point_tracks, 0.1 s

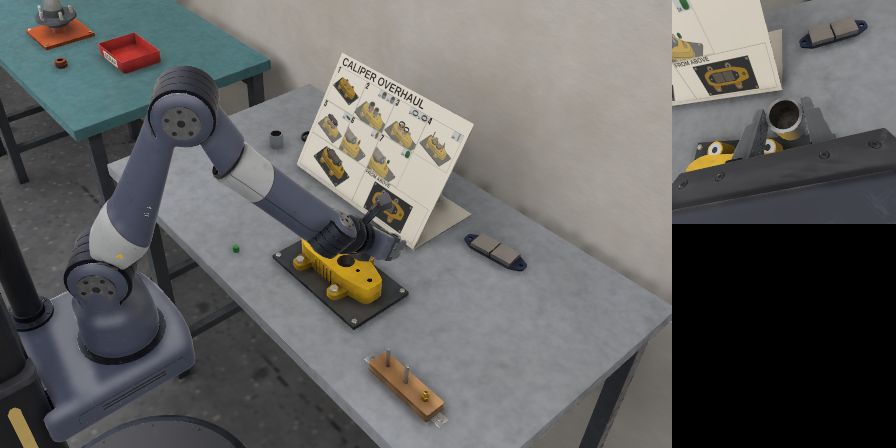R 108 30 1409, 52 6 85, 76 42 -49, 41. Base. Camera 1043, 0 -76 -64
0: (359.7, 235.2, 1.307)
1: (377.0, 231.5, 1.424)
2: (401.4, 244.8, 1.394)
base: (0.000, 0.000, 0.000)

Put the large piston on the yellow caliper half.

0: (335.5, 228.4, 1.309)
1: (354.2, 225.5, 1.425)
2: (373.7, 234.9, 1.404)
